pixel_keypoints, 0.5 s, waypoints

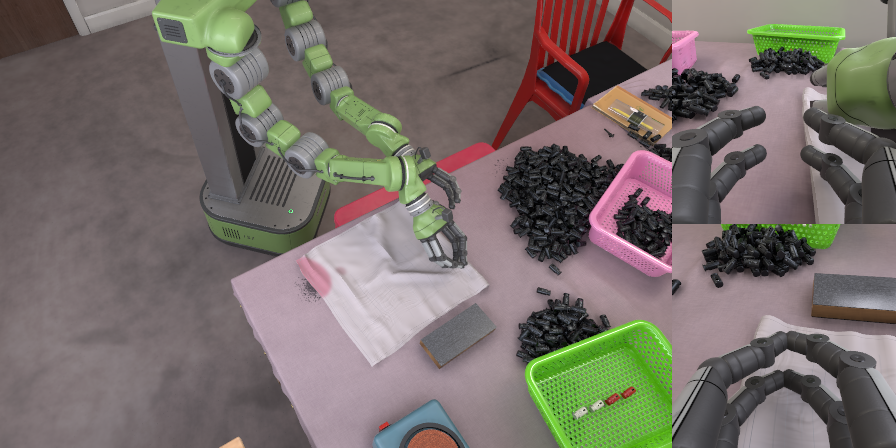R 285 90 1186, 56 82 11, -74 56 -37, 0, tips 18 -2 145, 18 7 146, -18 4 146, -18 -6 145. L 272 -44 1245, 59 77 -22, -79 51 -33, 30, tips 18 23 147, 18 -23 147, -18 -23 147, -18 23 147. Camera 1087, 0 -55 -84

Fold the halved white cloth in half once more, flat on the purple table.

R574489445592564448571570450t500478502i500516501m500520502r500483502 L578418500600481499617463501t500500500i500500500m500500500r500500500
